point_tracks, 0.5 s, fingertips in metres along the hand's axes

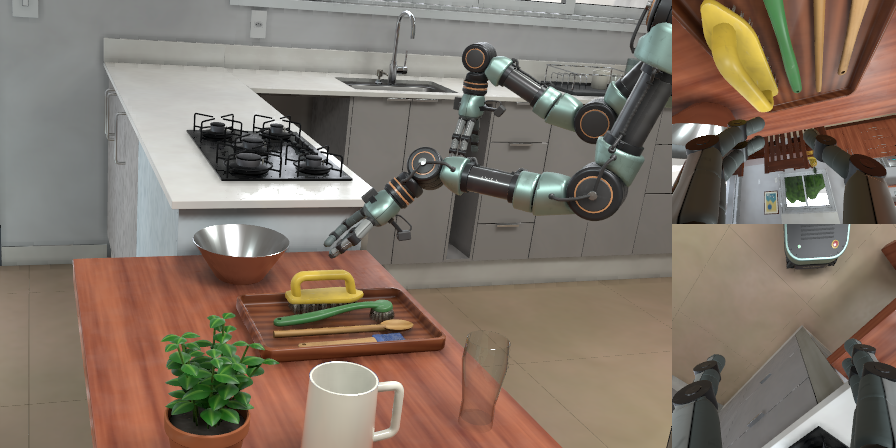R 322 -178 2117, -9 94 31, -44 25 -86, 126, tips 0 -75 146, 12 74 147, -12 74 147. L -1 46 1659, -76 65 9, 4 18 -98, 42, tips 0 30 145, 12 -29 147, -12 -29 147. Camera 721, 9 -94 -31
0: (471.7, 103.5, 2.080)
1: (473.8, 146.4, 2.181)
2: (455.5, 156.6, 2.054)
3 thumb: (0.000, -0.075, 0.146)
4 index: (0.012, 0.074, 0.147)
5 middle: (-0.012, 0.074, 0.147)
10: (381.6, 206.5, 1.648)
11: (335.2, 250.2, 1.628)
12: (334.0, 243.4, 1.689)
13 thumb: (0.000, 0.030, 0.145)
14 index: (0.012, -0.029, 0.147)
15 middle: (-0.012, -0.029, 0.147)

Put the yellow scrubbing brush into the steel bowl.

0: (471.8, 103.5, 2.079)
1: (473.8, 146.4, 2.180)
2: (455.6, 156.6, 2.054)
10: (367.2, 193.8, 1.672)
11: (337.9, 249.7, 1.659)
12: (330.1, 239.3, 1.716)
